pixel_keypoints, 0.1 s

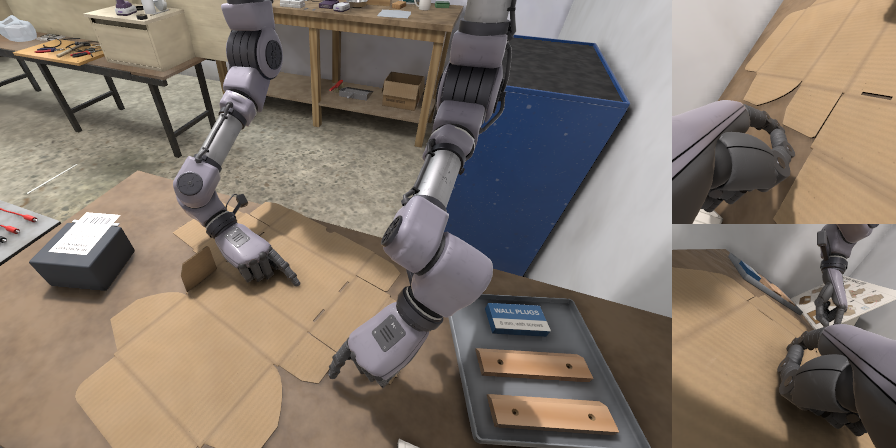R -139 117 722, 29 83 47, 72 13 -68, 0, tips 32 84 87, 27 119 117, 5 40 64, -11 37 59, -27 36 54. L 57 222 545, 4 71 71, 89 -34 29, 0, tips 32 -78 95, 26 -110 122, 5 -40 64, -11 -38 59, -27 -36 54. Base. Camera 561, 1 -73 -69

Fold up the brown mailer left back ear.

R411514512431579513436583514t499489512i498481507m500499500r500500500l500500500 L535646503538697503528706503t500500500i500500500m500501500r501501500l500500500 B500500500
